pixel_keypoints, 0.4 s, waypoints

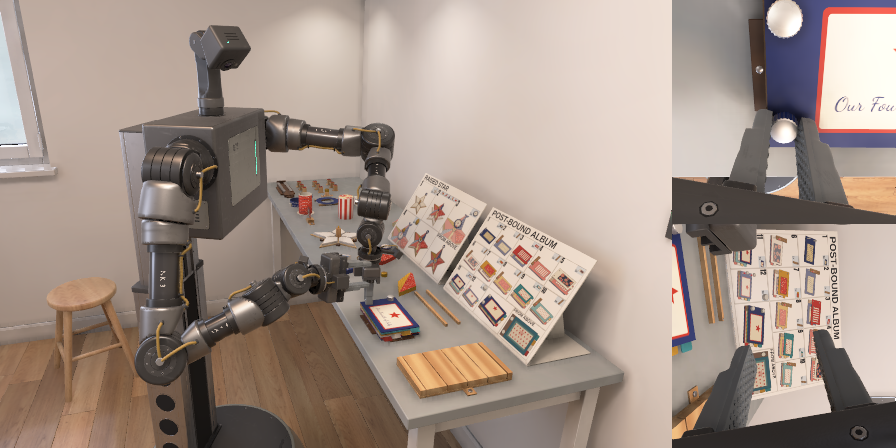R 71 125 1225, 83 -3 56, 9 -98 -18, 43. L 94 215 1431, -1 94 34, 6 34 -94, 19. Base. Camera 731, 1 -94 -34

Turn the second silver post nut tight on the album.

R487579500 L532553500529610508533607491 B500500500
